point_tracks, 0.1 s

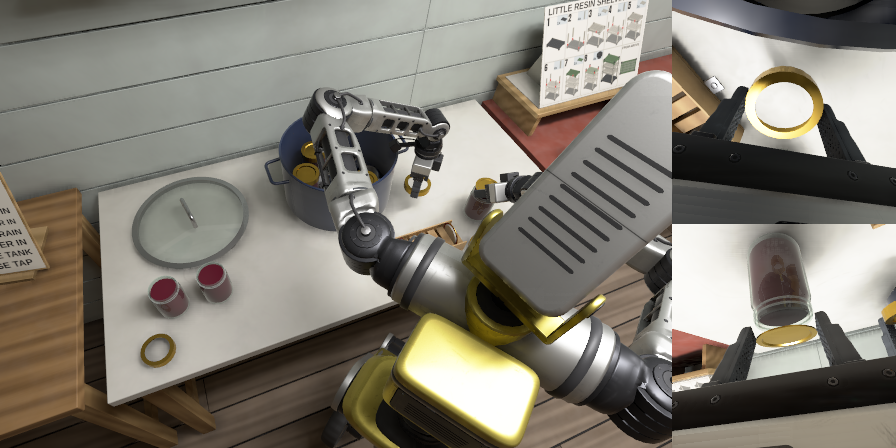R 420 -87 1073, -13 -6 99, -98 13 -12, 64. L 231 -115 1117, -1 59 81, 34 -76 56, 73. Base. Camera 931, 2 -58 -81
0: (515.6, 189.7, 0.954)
1: (504.5, 189.0, 1.078)
2: (475.4, 192.9, 1.068)
10: (425.5, 151.1, 1.020)
11: (420.7, 171.0, 1.143)
12: (413.3, 194.2, 1.091)
base: (0.000, 0.000, 0.000)

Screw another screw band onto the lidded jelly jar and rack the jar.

0: (513.4, 193.5, 0.965)
1: (502.0, 192.4, 1.089)
2: (474.4, 196.1, 1.079)
10: (425.5, 151.1, 1.020)
11: (420.3, 172.0, 1.140)
12: (413.7, 193.1, 1.093)
